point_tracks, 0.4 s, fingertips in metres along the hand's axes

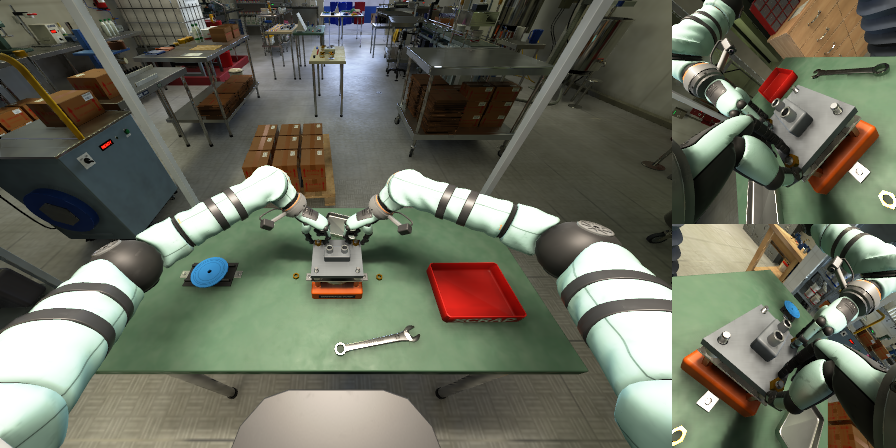R 55 48 615, 0 69 72, -100 -4 4, 13, tips 13 22 104, 12 57 105, 5 37 62. L -49 48 616, 0 69 73, -100 -6 6, 13, tips 12 -21 104, 12 -57 105, 6 -36 62. Base. Head 0 42. Camera 600, 0 -69 -73
0: (358.2, 208.3, 0.529)
1: (361.0, 240.8, 0.615)
2: (349.1, 240.3, 0.616)
3 thumb: (0.013, 0.022, 0.104)
4 index: (0.012, 0.057, 0.105)
5 middle: (0.005, 0.037, 0.062)
10: (314.1, 208.2, 0.529)
11: (311.3, 239.9, 0.617)
12: (323.0, 240.7, 0.615)
13 thumb: (0.012, -0.021, 0.104)
14 index: (0.012, -0.057, 0.105)
15 middle: (0.006, -0.036, 0.062)
base: (0.000, 0.000, 0.000)
head: (0.001, 0.733)

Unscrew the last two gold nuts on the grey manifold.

0: (358.4, 208.4, 0.529)
1: (359.7, 240.7, 0.616)
2: (350.8, 240.5, 0.616)
3 thumb: (0.013, 0.027, 0.104)
4 index: (0.013, 0.052, 0.105)
5 middle: (0.005, 0.037, 0.063)
10: (313.8, 208.3, 0.530)
11: (312.6, 240.2, 0.617)
12: (321.1, 240.6, 0.616)
13 thumb: (0.013, -0.028, 0.105)
14 index: (0.012, -0.052, 0.105)
15 middle: (0.005, -0.036, 0.062)
